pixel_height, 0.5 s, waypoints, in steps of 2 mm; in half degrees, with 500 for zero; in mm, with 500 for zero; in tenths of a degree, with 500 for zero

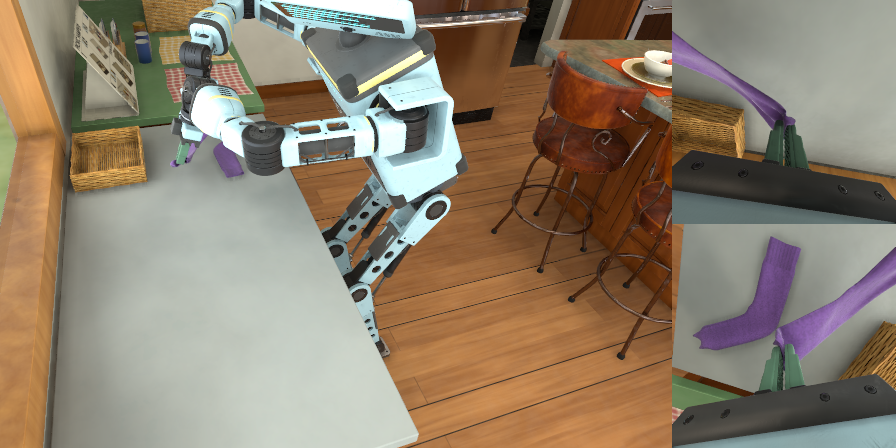R -367 813 1409, 0 100 1, -55 1 -83, 5. L -389 812 1190, -35 93 -13, 34 -1 -94, 4. Base. Camera 1741, 4 65 76, 100 -5 0

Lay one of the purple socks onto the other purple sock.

R234101460500494500501 L218135461502496496502 B500500500
